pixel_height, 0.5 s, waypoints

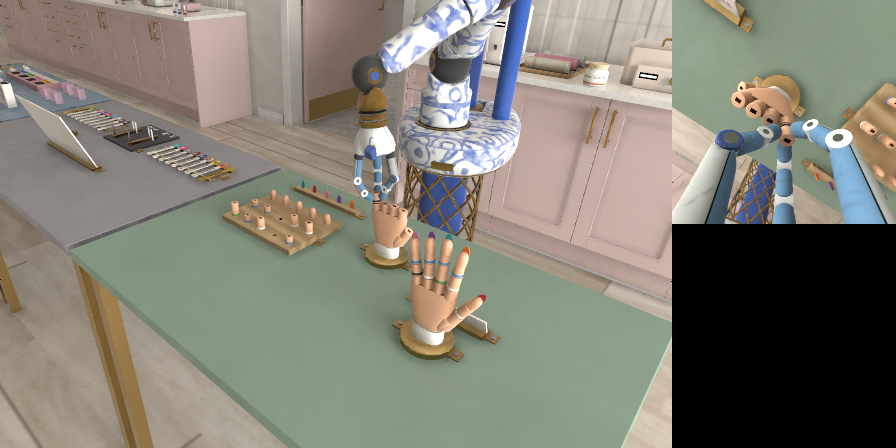R 99 471 984, 11 99 -12, -77 16 61, 12, tips 0 -12 145, 14 8 146, -12 7 146. Base. Camera 622, 1 49 87, 100 -2 0

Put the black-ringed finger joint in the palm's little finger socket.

R376193148500500500488t501509496i478491487m521493488 B500500500
